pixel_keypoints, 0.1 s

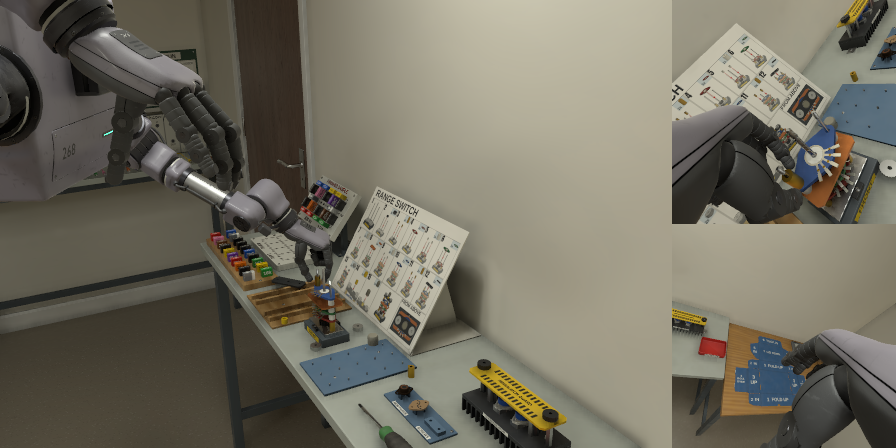R -156 -50 617, 4 94 33, 99 0 -12, 96, tips 15 -12 123, 26 105 124, 5 106 125, -16 106 122, -40 102 103. L -44 123 1518, 10 94 34, -99 6 12, 10, tips 15 -29 124, 22 -64 125, 5 -43 72, -11 -40 64, -27 -38 58. Base. Camera 752, -4 -94 -33

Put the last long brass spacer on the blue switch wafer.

R320228500 L476495504473567504489566504t500500500i500500500m500500501r500500501l500500501 B500500500
